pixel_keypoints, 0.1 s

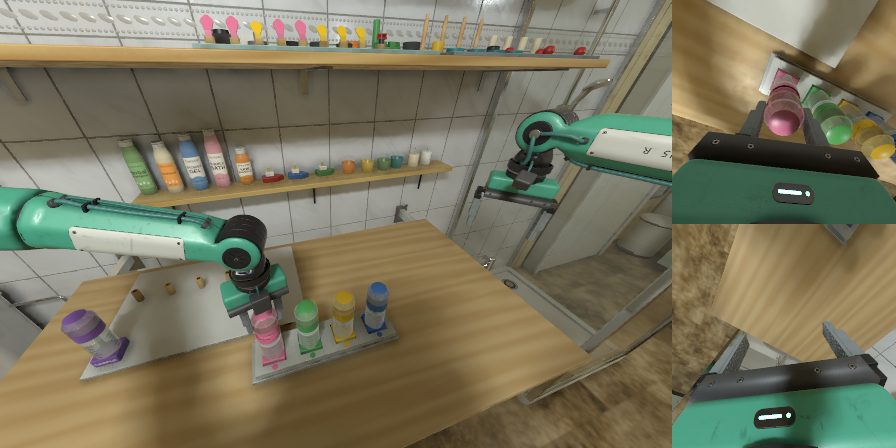R 377 7 516, 0 83 55, -87 -27 41, 110. L -153 203 479, 0 84 55, 86 -28 43, 53. Base. Camera 1459, 0 -83 -55

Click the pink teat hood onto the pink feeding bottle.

R685429500 L417583507442631501414651511 B500500500
